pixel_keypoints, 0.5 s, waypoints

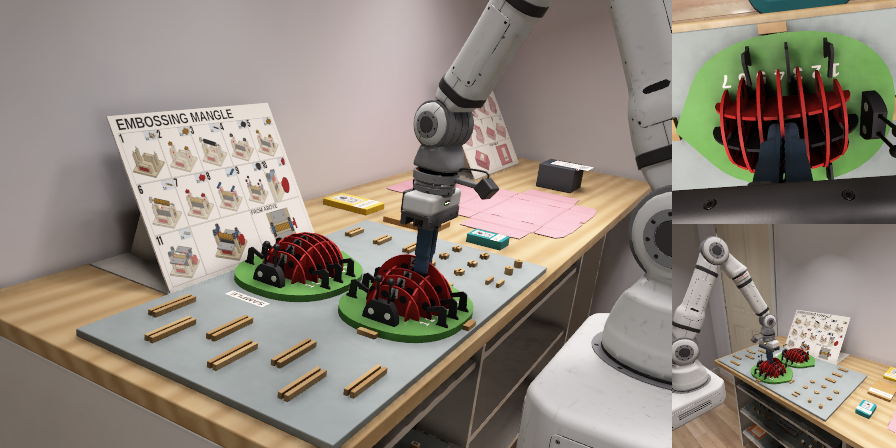R 137 64 1128, -10 95 28, -55 18 -82, 2. Base. Camera 459, 10 -95 -28

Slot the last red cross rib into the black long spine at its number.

R595462504588570501583573505 B500500500
